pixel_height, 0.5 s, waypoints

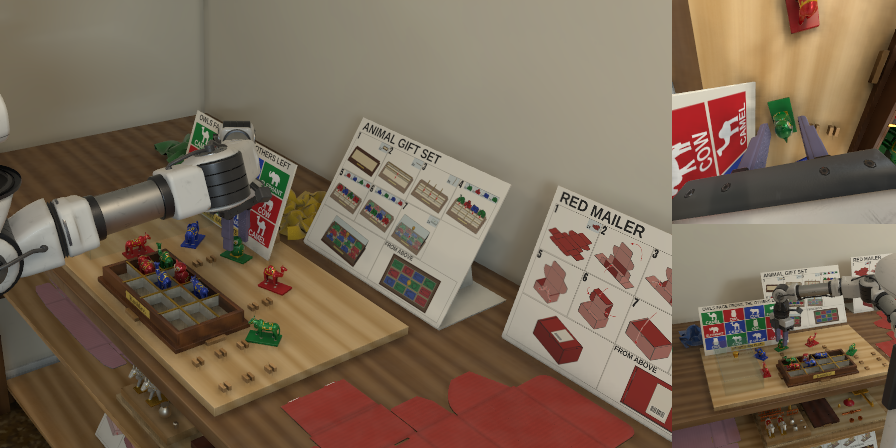R -159 853 1627, 0 100 0, -53 0 -85, 39. Base. Camera 913, 2 44 90, 100 -5 0

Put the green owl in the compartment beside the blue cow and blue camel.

R235239059500498500463 B500500500
